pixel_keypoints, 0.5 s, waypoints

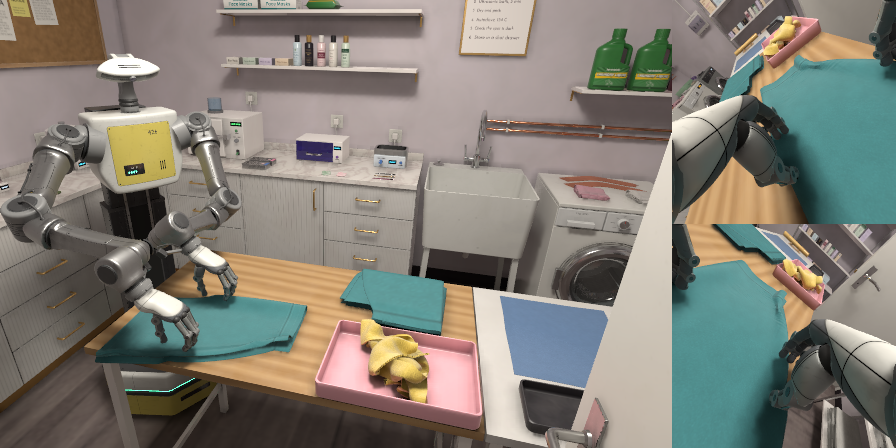R -402 291 1040, 1 92 39, 98 7 -17, 56, tips 13 15 134, 25 87 136, 6 87 136, -11 87 131. L -362 209 1230, 1 92 39, -98 -7 17, 56, tips 13 -15 134, 25 -87 135, 6 -86 135, -11 -88 131. Base. Camera 730, 2 -92 -40

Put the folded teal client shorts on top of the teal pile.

R335621509328678509358683508t500500500i500500500m500499500r500500500 L375561508366611508393614507t500500500i500500500m500500500r500500500 B500500500
